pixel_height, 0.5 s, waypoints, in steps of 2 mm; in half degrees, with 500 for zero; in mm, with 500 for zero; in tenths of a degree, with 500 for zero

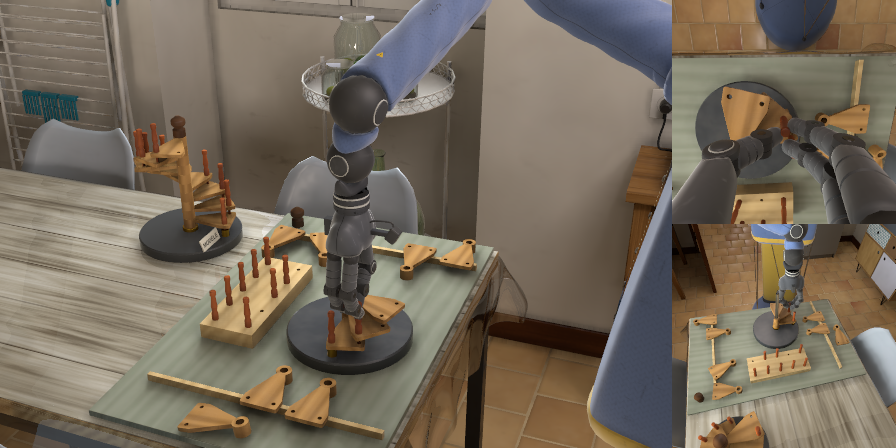R 5 841 1320, 0 100 -4, -46 -4 -89, 1, tips 0 -13 176, 15 14 179, -15 8 177. Base. Camera 1735, -1 46 89, 100 3 0

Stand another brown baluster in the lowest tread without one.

R352296453500493500512t500492500i500508500m500509500 B500500500
